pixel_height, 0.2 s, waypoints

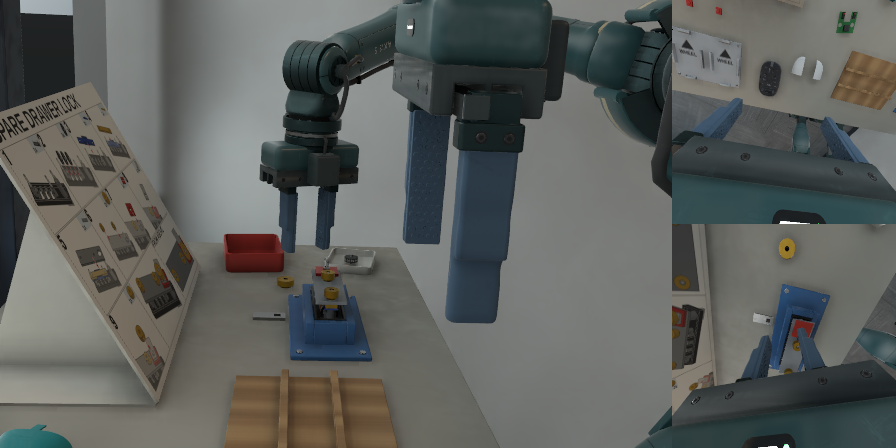R -25 261 932, -1 100 0, 87 1 50, 37. L 58 107 371, 0 100 0, -7 0 100, 110. Base. Camera 360, 1 25 97, 100 -5 0

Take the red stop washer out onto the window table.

R316240097500517499500 L443251253 B500500500
